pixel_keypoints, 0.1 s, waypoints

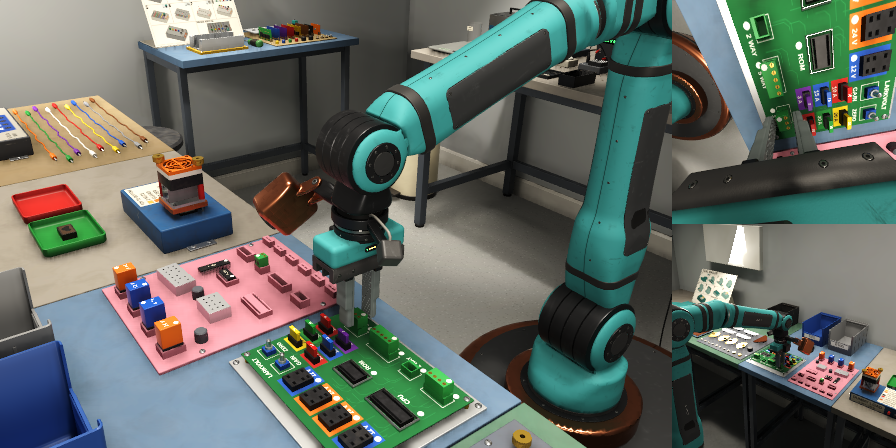R 29 116 824, 0 89 45, -82 26 -51, 26. Camera 512, 0 -89 -45

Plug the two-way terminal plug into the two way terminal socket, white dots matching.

R520492495533605495506622495
